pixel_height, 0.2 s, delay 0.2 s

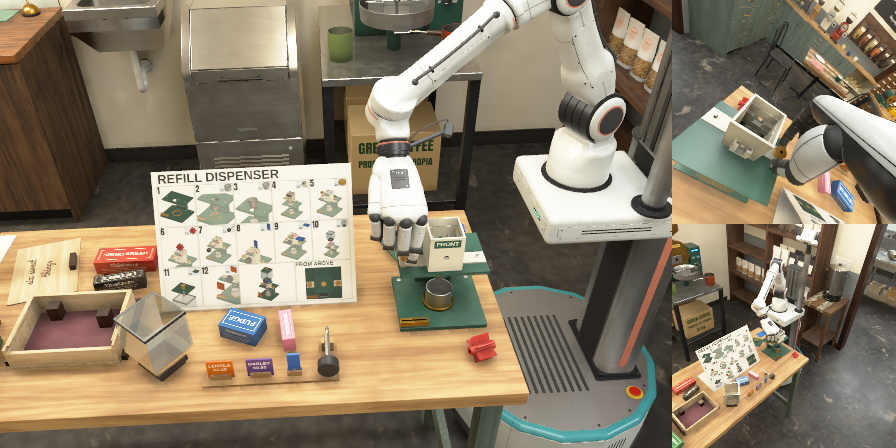R 121 784 934, 1 100 0, 5 0 -100, 15, tips 23 40 177, 22 90 178, 9 63 99, -14 59 88, -30 58 80. Base. Camera 940, -2 61 80, 100 3 0

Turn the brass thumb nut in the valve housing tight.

R407250155500500500486t480510500i519491500m500500499r500500499l500500500 B500500500
